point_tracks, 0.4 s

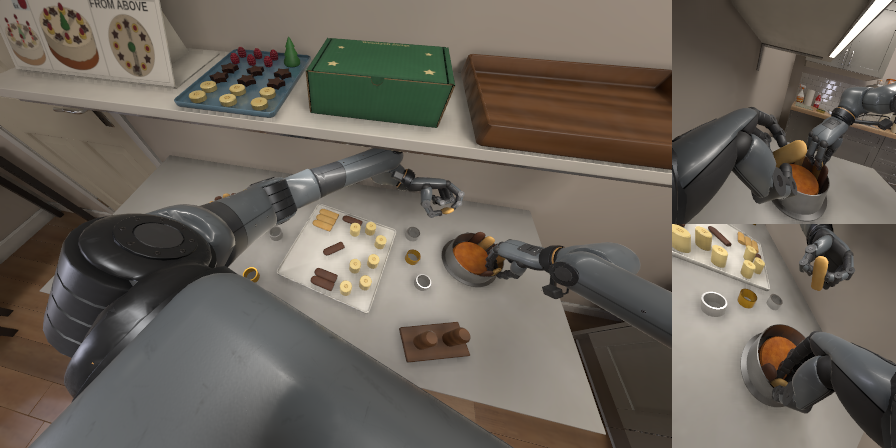R 448 128 626, 8 62 78, -45 -68 58, 8, tips 17 32 123, 24 57 125, 6 57 125, -13 40 63. L 316 -32 635, 44 90 1, -90 44 7, 12, tips 17 -25 108, 26 -65 109, 6 -44 71, -13 -40 63. Base. Head 30 56. Camera 659, 0 -56 -83
0: (519.7, 245.9, 0.532)
1: (499.8, 273.0, 0.618)
2: (491.1, 264.9, 0.634)
3: (0.017, 0.032, 0.123)
4: (0.024, 0.057, 0.125)
5: (0.006, 0.057, 0.125)
6: (-0.013, 0.040, 0.063)
10: (428.2, 173.5, 0.634)
11: (441.3, 214.1, 0.636)
12: (451.9, 209.2, 0.634)
13: (0.017, -0.025, 0.108)
14: (0.026, -0.065, 0.109)
15: (0.006, -0.044, 0.071)
16: (-0.013, -0.040, 0.063)
base: (0.000, 0.000, 0.000)
head: (0.525, 0.976)

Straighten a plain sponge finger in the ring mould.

0: (519.6, 245.9, 0.532)
1: (499.7, 272.9, 0.618)
2: (491.1, 265.0, 0.634)
5: (0.006, 0.056, 0.124)
10: (427.8, 179.5, 0.642)
11: (441.0, 219.7, 0.639)
12: (450.9, 215.2, 0.638)
13: (0.017, -0.027, 0.107)
14: (0.026, -0.063, 0.109)
